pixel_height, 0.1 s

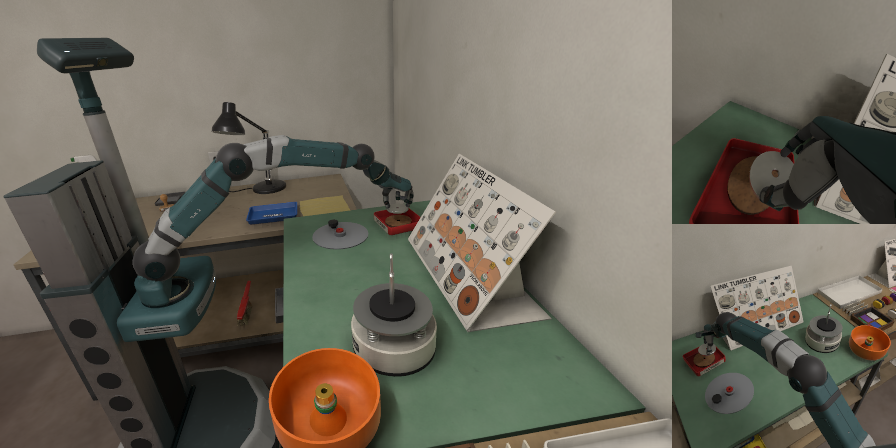R 168 490 1115, 2 95 31, 100 0 -5, 33, tips 15 13 125, 15 78 125, 6 44 63. Camera 575, -4 44 90, 100 8 0

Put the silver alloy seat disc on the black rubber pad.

R397200111500505500485t501515498i501484498m500500500
